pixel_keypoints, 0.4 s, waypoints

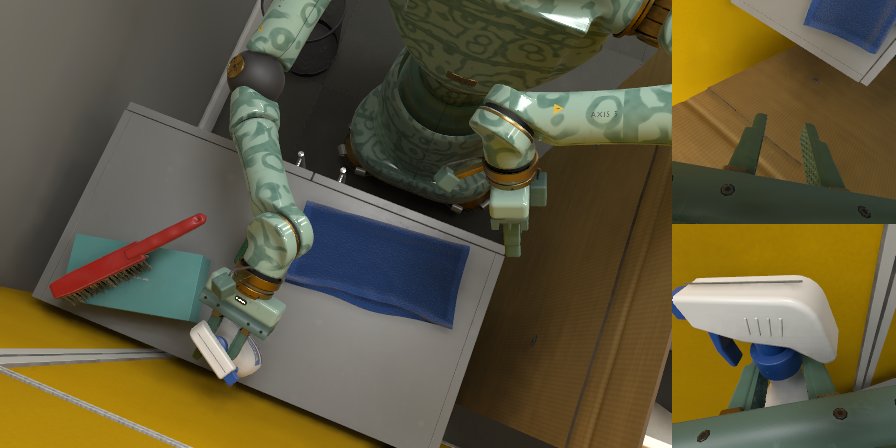R -180 194 876, -49 85 17, -85 -51 10, 30. L 258 20 875, 23 70 68, 24 -72 65, 34. Camera 1134, 1 -20 -98

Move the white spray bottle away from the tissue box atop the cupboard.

R465607493456729493427715490 L672426501676499501674540501
